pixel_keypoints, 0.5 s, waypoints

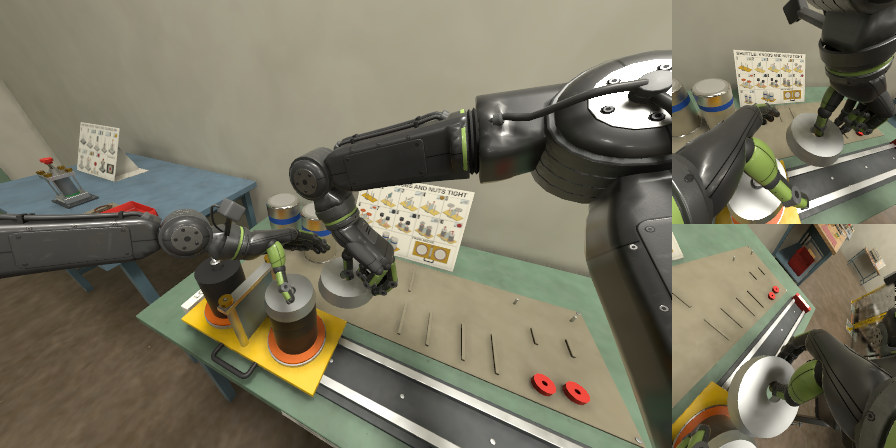R 53 110 426, -12 85 52, 94 26 -21, 35, tips 16 22 124, 24 72 125, 6 72 125, -10 43 56, -22 42 51. L -49 94 446, 65 74 18, -40 54 -74, 96, tips 15 24 116, 21 -117 116, 4 -118 118, -12 -119 114, -28 -116 94. Base. Head 0 34. Camera 620, 0 -82 -57

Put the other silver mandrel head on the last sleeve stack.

R530502462507577467526588471t503536487i498481494m499481493r500499500l501500500 L432502499459602500487541500t500500500i501500500m500500500r500500500l500500500 B500500500 E501500
